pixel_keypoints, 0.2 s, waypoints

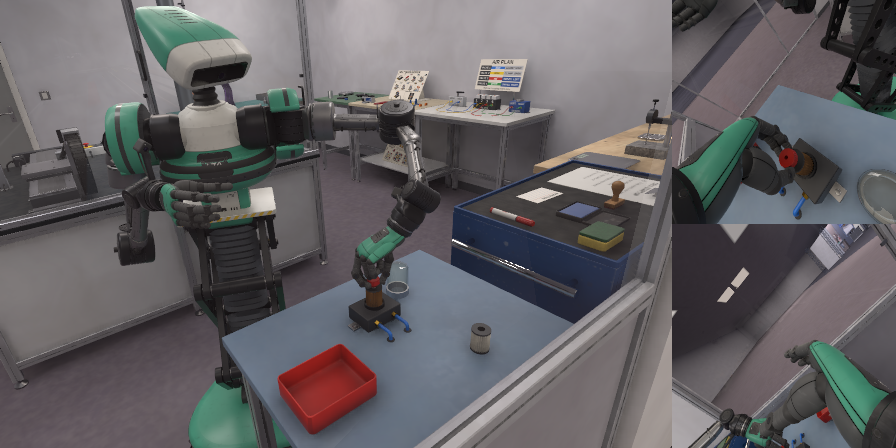R -224 -58 797, 100 -5 2, 4 33 -94, 96, tips 15 -12 123, 21 106 124, 4 106 125, -13 107 122, -28 104 102. L 87 128 934, 8 91 42, 98 -15 14, 21, tips 13 -29 124, 24 -67 125, 6 -63 124, -10 -40 60, -21 -40 54. Base. Camera 611, -7 -91 -41

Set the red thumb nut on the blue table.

R323457501391442501377465501t500500500 L535508501541576504533582495t505481494i498511497m500506498r500499498l500499499 B500500500
